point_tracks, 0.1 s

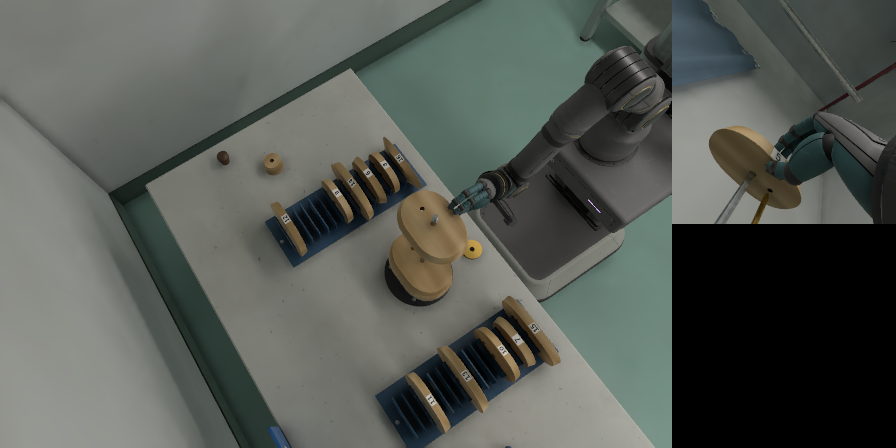R 230 -26 1026, -84 51 -19, 0 -35 -94, 13, tips 14 24 104, 18 49 105, 4 49 105. Base. Camera 1302, -6 -36 -93
0: (502.9, 178.7, 1.049)
1: (452.5, 212.6, 1.042)
2: (456.0, 206.3, 1.011)
3: (0.014, 0.024, 0.104)
4: (0.018, 0.049, 0.105)
5: (0.004, 0.049, 0.105)
base: (0.000, 0.000, 0.000)

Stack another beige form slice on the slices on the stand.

0: (501.7, 181.1, 1.059)
1: (452.7, 213.7, 1.045)
2: (454.9, 209.8, 1.026)
3: (0.015, 0.041, 0.098)
4: (0.017, 0.039, 0.101)
5: (0.004, 0.042, 0.102)
